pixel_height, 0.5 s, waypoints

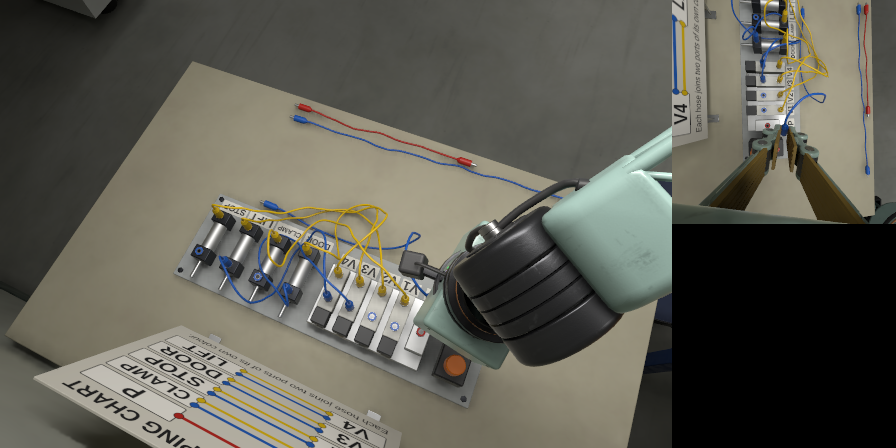R 102 656 139, -5 98 17, 55 -12 83, 12. Camera 839, -7 92 37, 100 8 0

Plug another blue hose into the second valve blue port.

R389309167520503543488
